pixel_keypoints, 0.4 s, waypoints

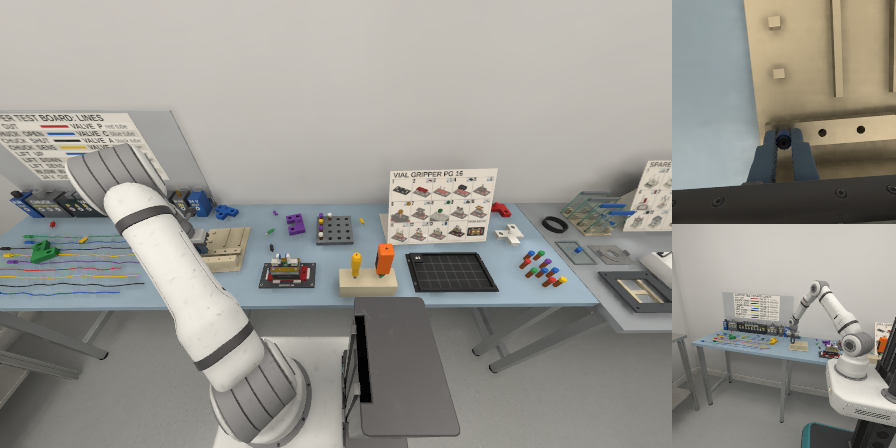R -521 103 873, -1 56 83, 100 -6 6, 13. Base. Head -90 46. Camera 738, 0 -70 -72

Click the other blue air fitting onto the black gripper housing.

R350502463364528467370528466 E501500
